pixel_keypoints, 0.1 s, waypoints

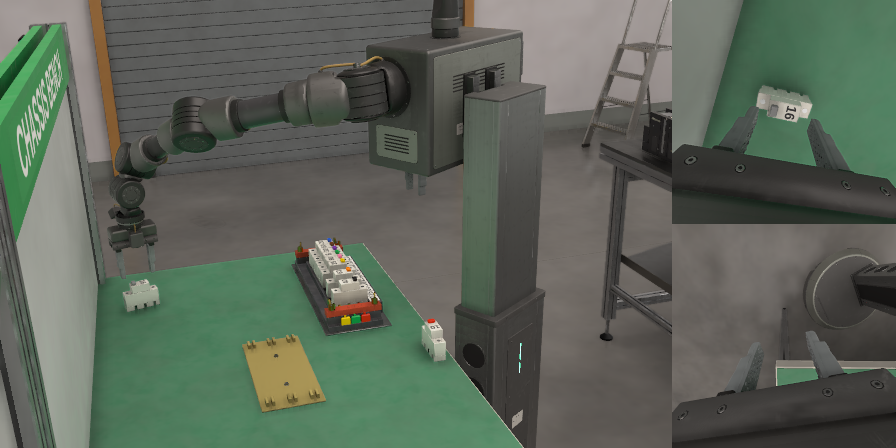R 232 -105 2335, 4 93 36, 47 30 -83, 54. L -495 115 1999, 3 93 36, 88 -20 43, 62. Base. Camera 895, -4 -93 -35

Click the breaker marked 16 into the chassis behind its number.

R578386500571440500585450500 L297516504319575504287587504 B500500500
